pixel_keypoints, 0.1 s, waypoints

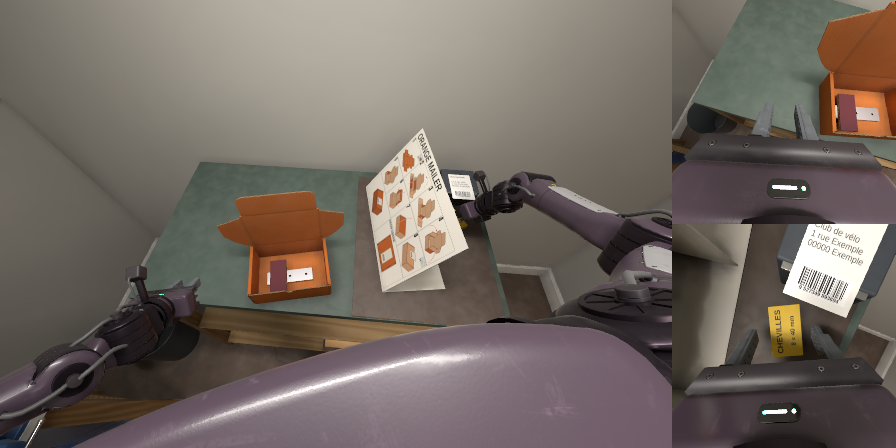R 416 -33 889, -16 18 97, 93 -30 21, 76. L -358 145 629, -9 -19 98, 99 -11 7, 30. Base. Head -16 56. Camera 781, 0 -55 -83

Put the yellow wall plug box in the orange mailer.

R646472498610491499633479498 L323626497362587498341591498 B500499500
